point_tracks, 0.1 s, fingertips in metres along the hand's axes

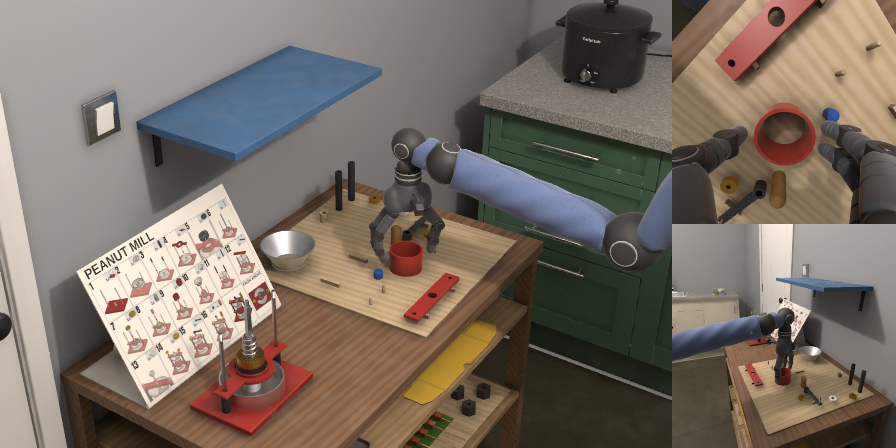R 163 56 2404, 1 87 50, -98 12 -18, 95, tips 0 -60 177, 15 58 178, -15 57 178. Base. Camera 2129, -1 -86 -51
0: (406.6, 201.6, 2.344)
1: (429.4, 244.1, 2.414)
2: (381.5, 250.2, 2.394)
3 thumb: (0.000, -0.060, 0.177)
4 index: (0.015, 0.058, 0.178)
5 middle: (-0.015, 0.057, 0.178)
base: (0.000, 0.000, 0.000)

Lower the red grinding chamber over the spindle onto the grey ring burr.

0: (406.6, 201.7, 2.344)
1: (428.3, 244.3, 2.414)
2: (382.5, 250.1, 2.394)
3 thumb: (0.000, -0.055, 0.177)
4 index: (0.015, 0.054, 0.178)
5 middle: (-0.015, 0.054, 0.178)
